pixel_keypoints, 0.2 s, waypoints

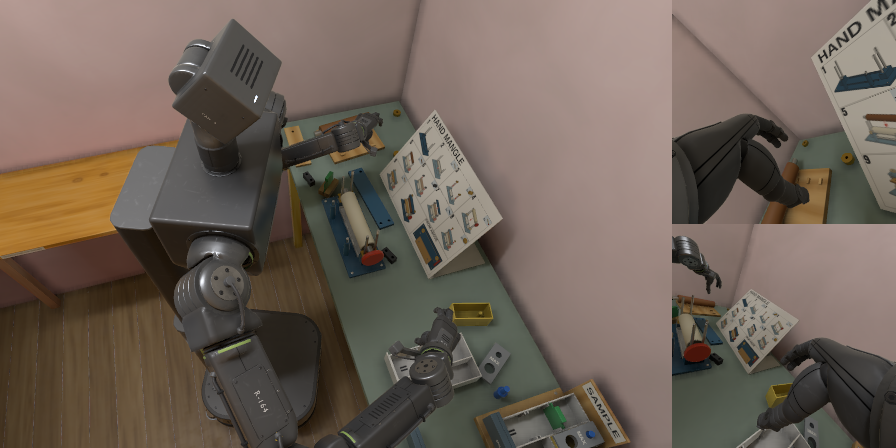R 209 231 1002, -10 14 99, 63 -76 17, 67, tips 13 0 105, 20 79 106, 5 79 106, -8 34 55, -18 33 50. L 114 -283 1392, 18 19 97, -46 88 -9, 63, tips 12 -1 104, 20 -77 106, 5 -77 105, -8 -33 55, -18 -33 50. Base. Camera 2050, 3 -55 -83

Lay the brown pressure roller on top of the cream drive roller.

R609659500579676499603627500t500500500i500500500m500500500r500500500l500500500 L530337509527381507539342509t500501500i500499500m500499500r500499499l500500499 B500500500
